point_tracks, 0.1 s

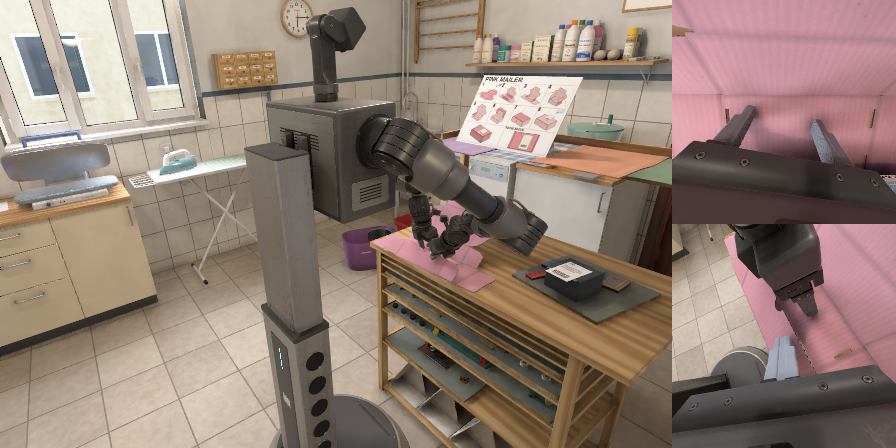R 360 118 1458, -19 48 86, 93 -19 31, 0. L 370 107 1577, 28 84 47, 41 34 -85, 80. Base. Camera 1609, -6 -92 -40
0: (446.8, 240.6, 1.356)
1: (430.3, 255.6, 1.455)
2: (434.9, 254.4, 1.461)
10: (422.5, 224.6, 1.521)
11: (435.5, 254.9, 1.535)
12: (420.3, 244.9, 1.620)
base: (0.000, 0.000, 0.000)

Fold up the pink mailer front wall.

0: (448.3, 244.0, 1.367)
1: (432.1, 258.5, 1.467)
2: (436.7, 257.3, 1.473)
10: (422.2, 226.7, 1.524)
11: (435.0, 257.0, 1.538)
12: (419.9, 246.8, 1.623)
